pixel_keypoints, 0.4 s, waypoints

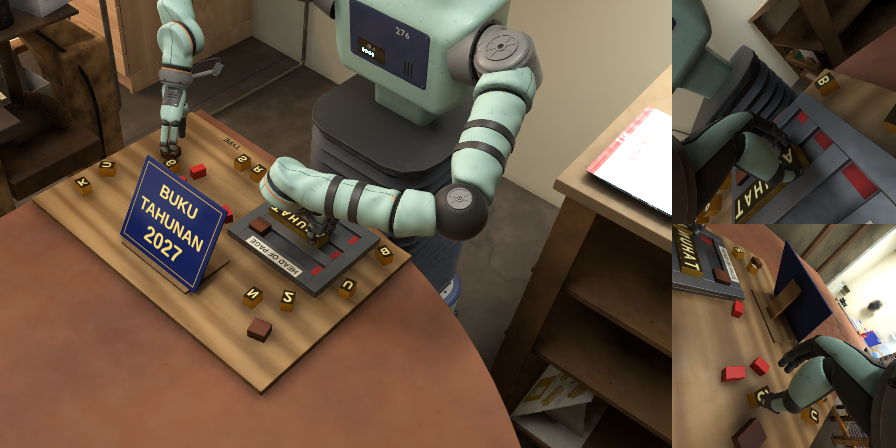R -323 -168 1442, -9 70 71, -18 69 -70, 42, tips 13 12 105, 17 67 106, 4 67 105. L -30 19 1358, -11 72 69, -64 48 -60, 25, tips 13 -20 104, 18 -57 105, 4 -58 105. Base. Camera 1771, 9 -70 -71

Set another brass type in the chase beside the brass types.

R337303500346361502335391499t500500500i500500500m500500500 L487446500478521505488509498t501487497i500508498m500503499
